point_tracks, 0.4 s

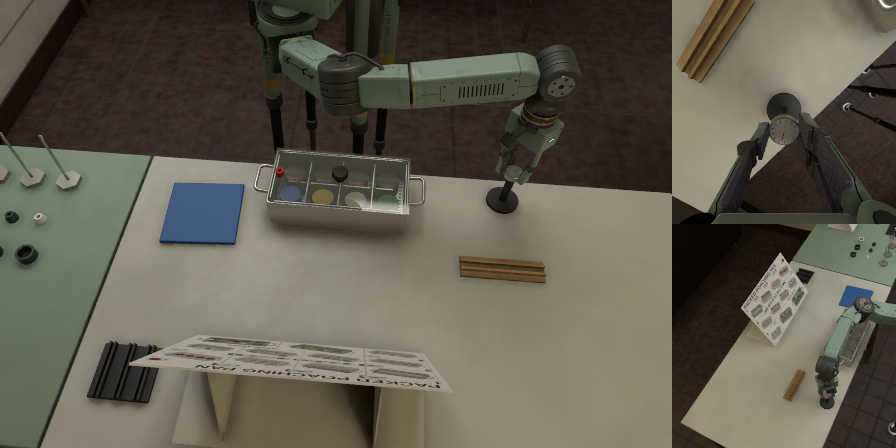R 370 -113 1083, 0 57 82, -60 -66 46, 36. Base. Camera 933, 0 -57 -82
0: (532.7, 126.1, 0.984)
1: (524.9, 176.5, 1.070)
2: (504.4, 159.9, 1.096)
base: (0.000, 0.000, 0.000)

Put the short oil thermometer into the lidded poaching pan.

0: (541.7, 104.6, 0.942)
1: (532.7, 158.7, 1.028)
2: (511.7, 142.3, 1.053)
